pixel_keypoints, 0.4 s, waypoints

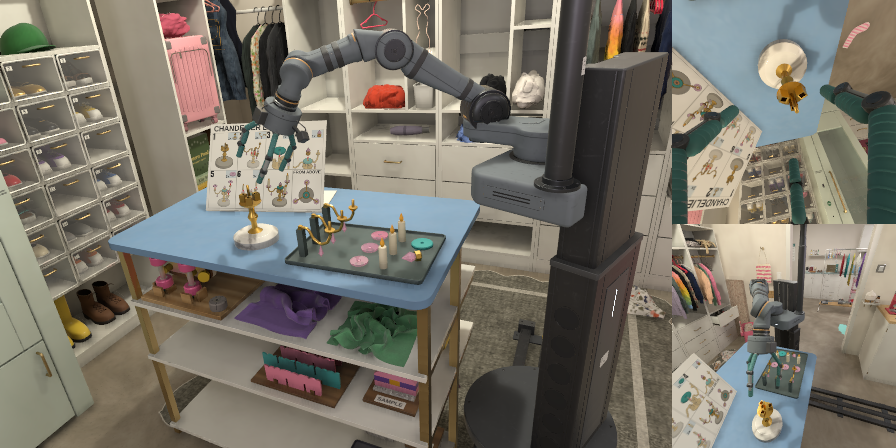R -212 -151 1317, -40 78 49, 10 57 -82, 128. Base. Camera 599, -9 -91 -41

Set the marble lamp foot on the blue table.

R429372479420412477417447495 B500500500
